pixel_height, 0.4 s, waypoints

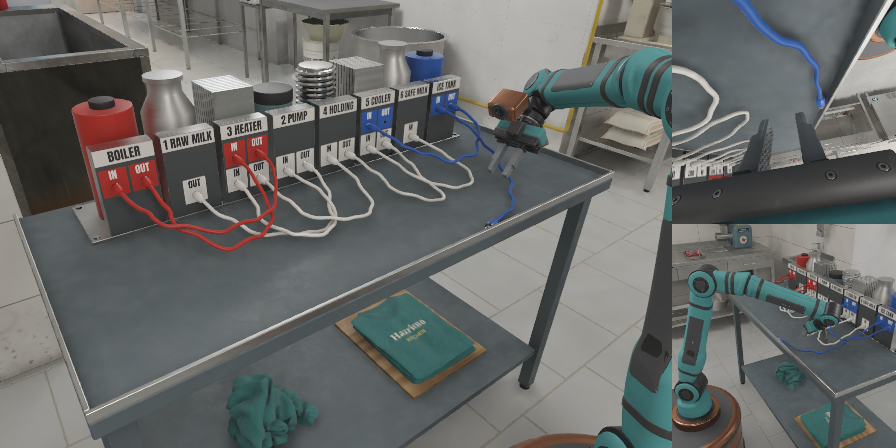R 400 486 1088, -50 72 -48, 67 -2 -74, 28. Camera 568, 1 51 86, 100 -2 0

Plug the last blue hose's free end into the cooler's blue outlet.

R495170084500500500500
